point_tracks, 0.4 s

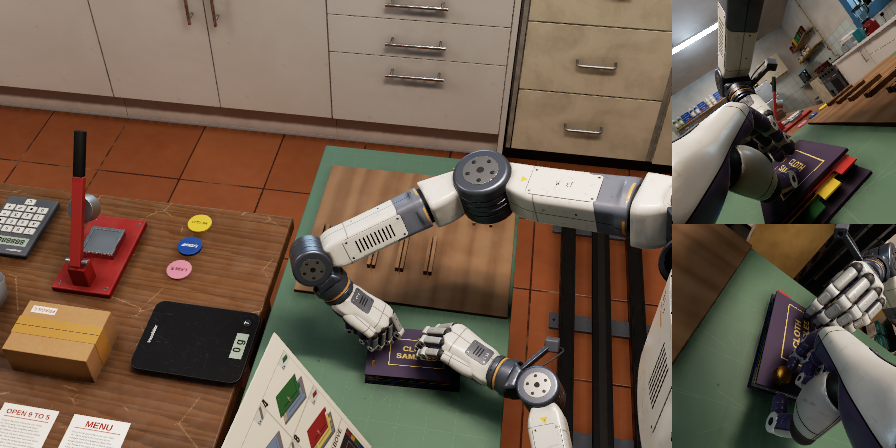R 67 213 1591, 4 71 70, 94 21 -27, 15, tips 17 26 106, 17 68 108, 6 44 74, -10 40 66, -21 39 60. L 177 223 1544, -53 22 82, 59 79 17, 14, tips 15 -33 124, 21 -62 126, 4 -62 125, -12 -63 122, -28 -65 109. Base. Camera 1304, -4 -71 -71
0: (370.8, 296.2, 1.507)
1: (362.5, 336.1, 1.596)
2: (380.3, 340.8, 1.587)
3: (0.017, 0.026, 0.106)
4: (0.017, 0.068, 0.108)
5: (0.006, 0.044, 0.074)
6: (-0.010, 0.040, 0.066)
7: (-0.021, 0.039, 0.060)
10: (478.2, 340.6, 1.445)
11: (439.3, 354.9, 1.547)
12: (428.3, 340.2, 1.541)
13: (0.015, -0.033, 0.124)
14: (0.021, -0.062, 0.126)
15: (0.004, -0.062, 0.125)
16: (-0.012, -0.063, 0.122)
17: (-0.028, -0.065, 0.109)
base: (0.000, 0.000, 0.000)

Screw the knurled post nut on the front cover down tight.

0: (373.6, 291.8, 1.504)
1: (365.5, 332.1, 1.593)
2: (383.0, 336.7, 1.584)
3: (0.017, 0.026, 0.107)
4: (0.017, 0.066, 0.107)
5: (0.006, 0.044, 0.073)
10: (475.3, 344.1, 1.453)
11: (440.2, 363.7, 1.556)
12: (422.4, 340.1, 1.547)
13: (0.008, -0.011, 0.126)
14: (0.021, -0.063, 0.126)
16: (-0.012, -0.064, 0.122)
